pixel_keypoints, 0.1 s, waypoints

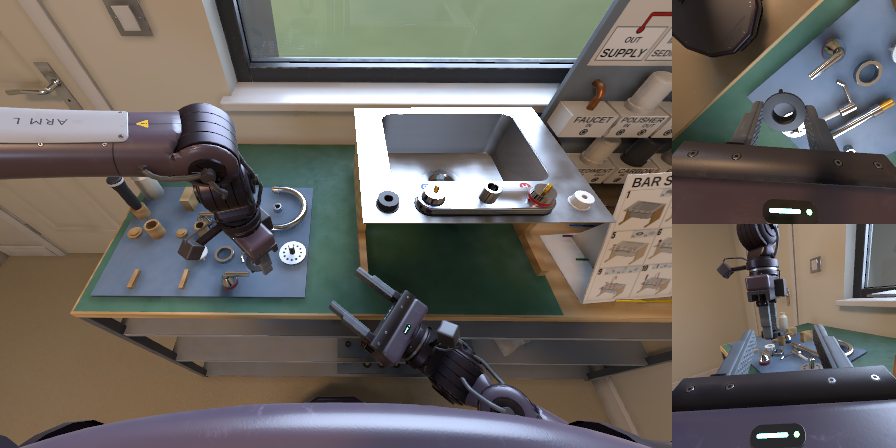R 23 114 492, -79 -58 20, 60 -64 48, 65. L -154 70 571, 0 59 80, -71 -57 42, 46. Base. Head 0 53. Camera 646, 0 -60 -80

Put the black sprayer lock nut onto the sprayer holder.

R571667499498627499526571499 L441501428442545437463571444 B500501500 E501497
